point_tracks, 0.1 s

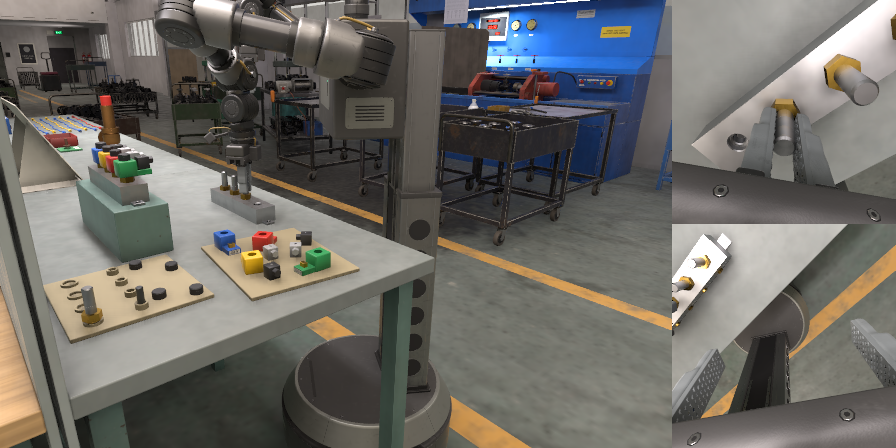R -254 -408 1425, 0 94 33, -13 -33 94, 110. L -242 -97 1270, 0 94 33, 21 -32 92, 16. Base. Camera 1253, 0 -94 -33
0: (247.9, 44.0, 1.385)
1: (249.4, 88.1, 1.364)
2: (251.1, 85.5, 1.486)
10: (241.5, 141.6, 1.230)
11: (247.0, 184.9, 1.286)
12: (241.8, 188.3, 1.253)
base: (0.000, 0.000, 0.000)

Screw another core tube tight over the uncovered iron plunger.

0: (247.8, 44.0, 1.385)
1: (249.2, 88.2, 1.364)
2: (251.0, 85.6, 1.486)
10: (241.5, 141.6, 1.230)
11: (245.4, 185.6, 1.279)
12: (243.3, 187.5, 1.260)
